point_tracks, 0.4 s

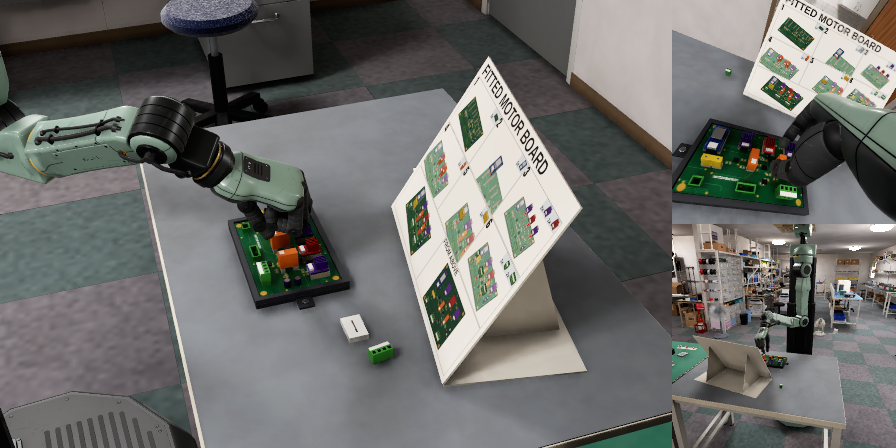R -80 6 1287, 10 67 74, 99 -10 -4, 12, tips 20 35 149, 20 78 150, 9 54 80, -13 50 73. Base. Camera 819, -4 -82 -57
0: (268.4, 169.5, 1.199)
1: (270.5, 228.1, 1.288)
2: (291.7, 225.9, 1.286)
3: (0.020, 0.035, 0.149)
4: (0.020, 0.078, 0.150)
5: (0.009, 0.054, 0.080)
6: (-0.013, 0.050, 0.073)
base: (0.000, 0.000, 0.000)

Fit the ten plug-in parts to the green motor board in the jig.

0: (295.5, 148.4, 1.252)
1: (301.2, 207.2, 1.340)
2: (322.1, 207.8, 1.331)
3: (0.020, 0.033, 0.148)
4: (0.020, 0.080, 0.150)
5: (0.008, 0.052, 0.089)
6: (-0.013, 0.049, 0.079)
